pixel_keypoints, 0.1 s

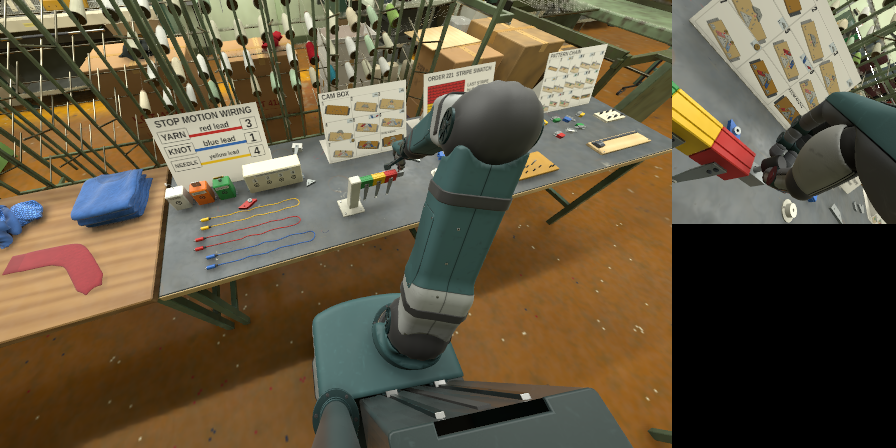R 240 -221 838, 25 42 87, -16 -87 47, 11, tips 15 35 124, 21 61 125, 4 60 125. Base. Camera 758, 0 -55 -83

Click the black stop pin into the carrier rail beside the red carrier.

R563375501563414504562408498t502512497i499492497m500495498 B500500500
